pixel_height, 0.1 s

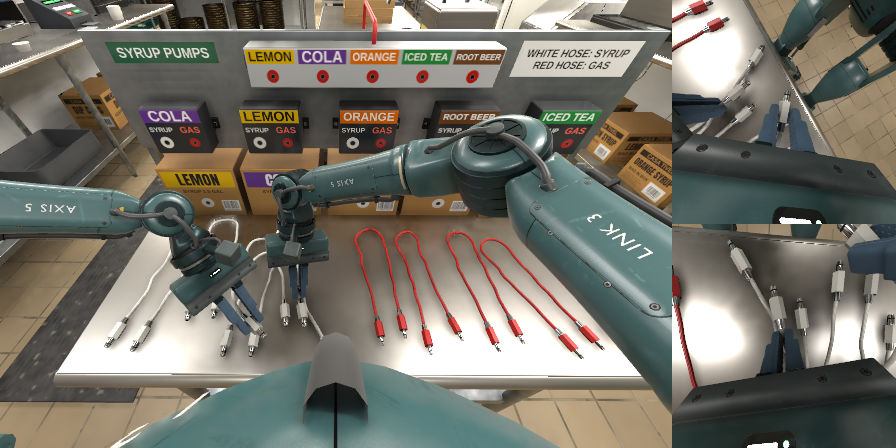R -74 484 286, -2 92 -40, -96 -13 -25, 5. L -142 434 201, 44 82 -36, -65 1 -76, 16. Base. Head 0 46. Camera 520, 0 72 70, 100 0 0

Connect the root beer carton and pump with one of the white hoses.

R313286047500495500501 L249320085500500500484 B500500500 E500500
